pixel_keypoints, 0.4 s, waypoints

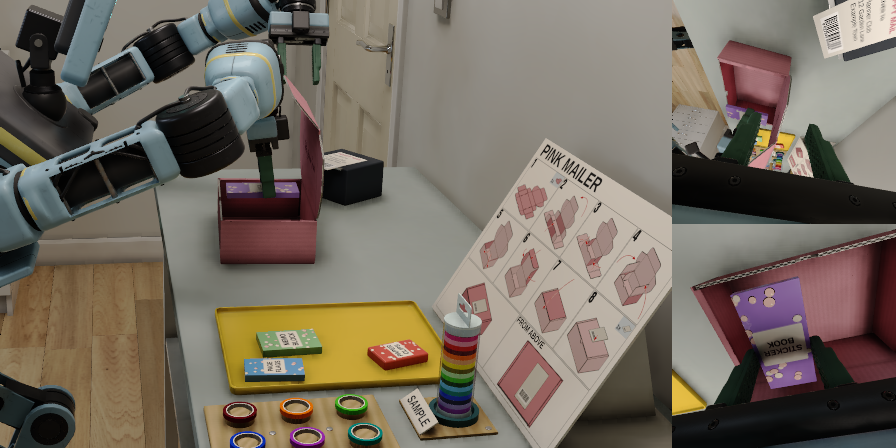R -115 -66 1649, 9 94 32, -13 -31 94, 57. L -68 -276 1836, 3 97 -22, 99 0 16, 51. Base. Camera 599, 5 -94 -33

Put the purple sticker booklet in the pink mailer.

R424324548433431550431414545 L462191500481280500444279500 B500500500
